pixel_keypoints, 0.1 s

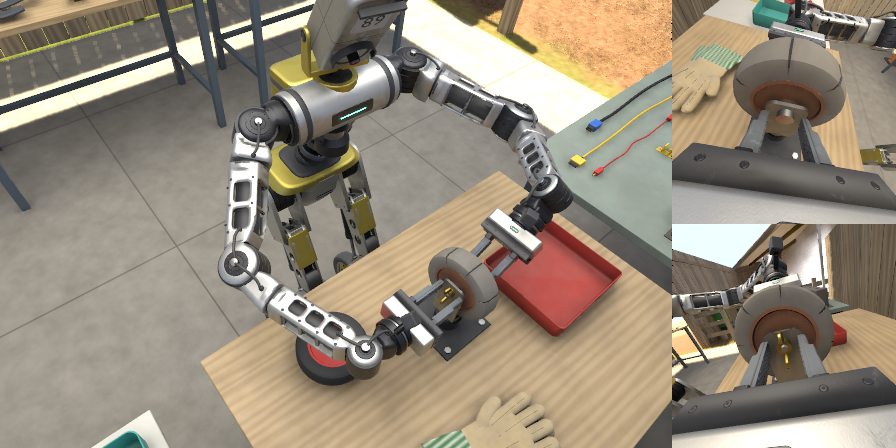R 212 137 891, 79 -46 41, 61 63 -47, 38. L 285 96 929, -66 74 10, -61 -62 49, 42. Base. Camera 918, 3 -63 -77

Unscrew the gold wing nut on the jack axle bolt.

R563656499605599489612610509 L682504500635564490644575511 B500500500
